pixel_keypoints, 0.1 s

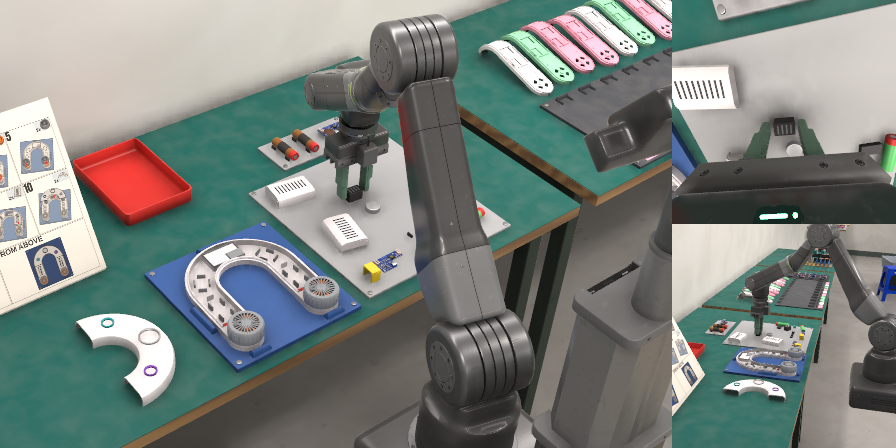R 32 -67 2065, -6 78 63, 83 -31 46, 39. Base. Camera 1259, 6 -78 -62

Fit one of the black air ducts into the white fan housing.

R521364500507449502525439498 B500500500
